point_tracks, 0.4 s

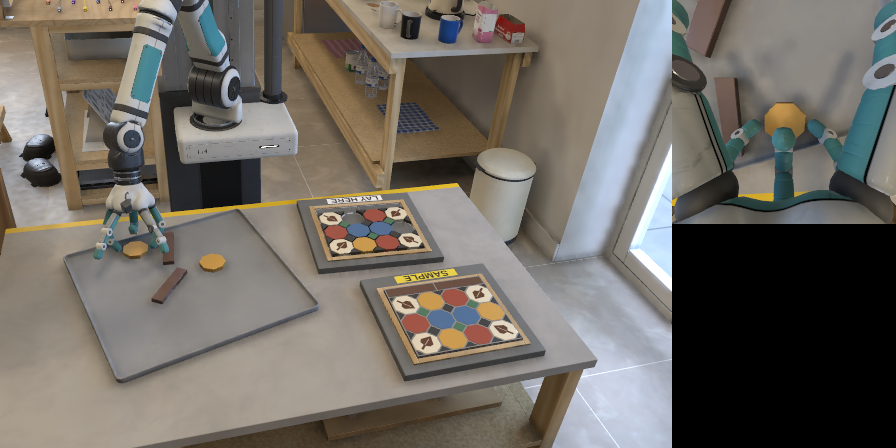R -466 50 1507, 1 96 28, -75 -17 63, 104, tips 0 -119 127, 111 -36 130, 24 33 147, 12 -17 93, -39 -12 147. Base. Camera 969, 6 -81 -58
0: (128.8, 194.1, 1.473)
1: (149.4, 249.8, 1.467)
2: (119.5, 239.4, 1.546)
3: (0.000, -0.119, 0.127)
4: (0.111, -0.036, 0.130)
5: (0.024, 0.033, 0.147)
6: (0.012, -0.017, 0.093)
7: (-0.039, -0.012, 0.147)
base: (0.000, 0.000, 0.000)

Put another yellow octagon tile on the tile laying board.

0: (128.8, 194.1, 1.473)
1: (148.3, 249.4, 1.470)
2: (120.5, 239.7, 1.543)
3: (0.000, -0.118, 0.127)
4: (0.112, -0.036, 0.129)
5: (0.015, 0.021, 0.147)
7: (-0.025, -0.008, 0.147)
